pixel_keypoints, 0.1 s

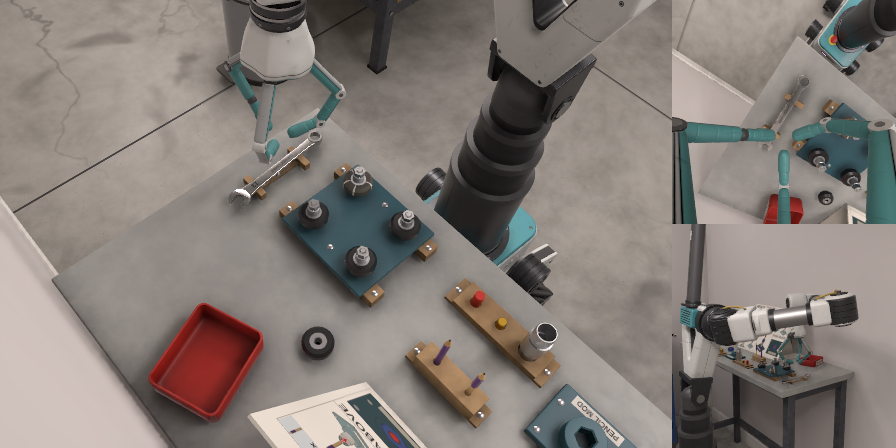R -77 -100 804, -8 59 80, 74 57 -36, 25, tips 0 -19 167, 16 9 167, -16 9 167. Camera 705, 6 -52 -86

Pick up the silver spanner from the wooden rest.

R435320536430397539454425538t500500500i500500500m500500500
